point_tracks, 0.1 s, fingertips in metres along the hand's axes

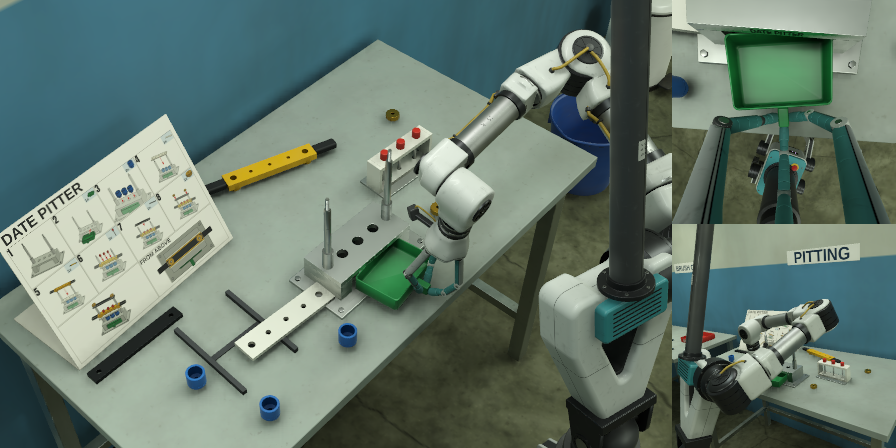R 178 123 1878, -16 58 80, 92 -21 33, 12, tips 0 -14 199, 12 6 199, -9 5 199. Base. Camera 1503, 0 -68 -74
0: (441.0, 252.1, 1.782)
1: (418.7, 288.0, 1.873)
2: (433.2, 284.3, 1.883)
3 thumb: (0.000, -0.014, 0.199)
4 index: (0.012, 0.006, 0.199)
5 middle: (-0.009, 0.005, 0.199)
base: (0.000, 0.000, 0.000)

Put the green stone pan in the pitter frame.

0: (437.2, 250.7, 1.784)
1: (417.8, 285.4, 1.877)
2: (427.0, 283.2, 1.884)
3 thumb: (0.001, 0.005, 0.192)
4 index: (-0.011, -0.014, 0.186)
5 middle: (0.003, -0.004, 0.194)
